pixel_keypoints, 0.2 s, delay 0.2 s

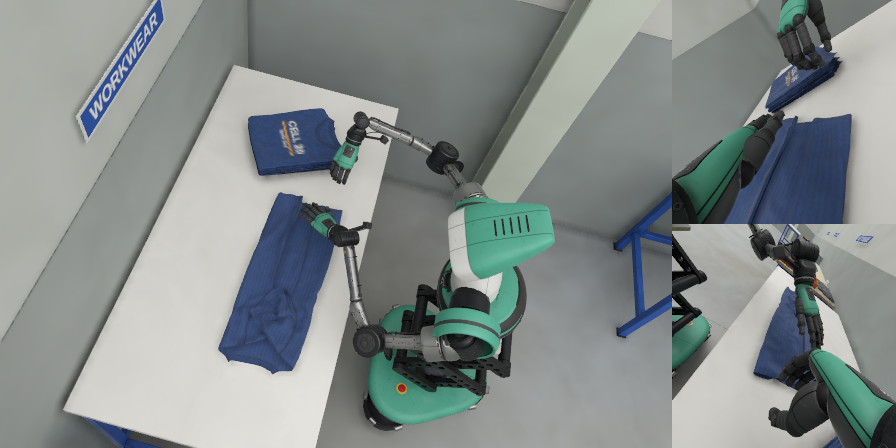R 36 -179 2082, -13 53 84, -41 75 -53, 40, tips 15 19 124, 21 74 126, 4 74 125, -13 75 122, -27 77 110. L -52 24 2004, -26 37 89, 47 86 -22, 29, tips 56 -104 74, 27 -143 97, 4 -153 102, -18 -145 98, -39 -123 85. Base. Camera 2623, 12 -52 -85

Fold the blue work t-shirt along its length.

R513397500t500501500i500500500m500500500r500500500l500500500 L488481492484514489480492495i500501501m500500500r500500500l500500500 B500500500
